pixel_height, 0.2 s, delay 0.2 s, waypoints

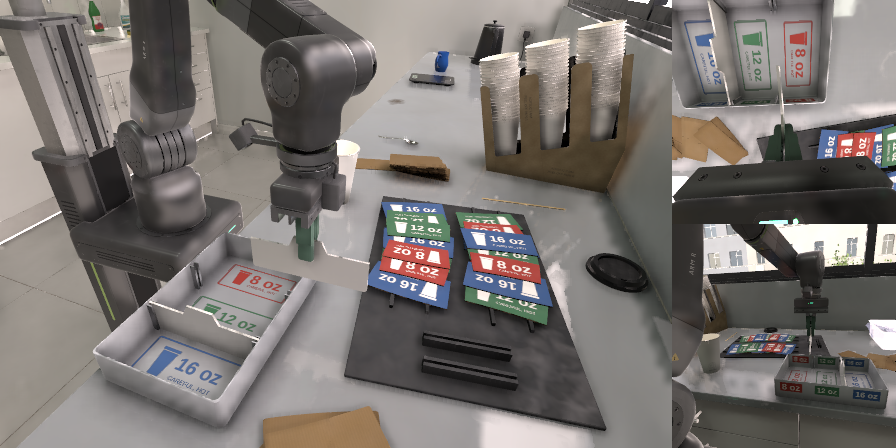R -26 316 415, 1 100 0, 31 0 95, 3. Base. Camera 448, 2 55 83, 100 -4 0

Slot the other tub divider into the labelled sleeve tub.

R246237132500500500501 B501501500
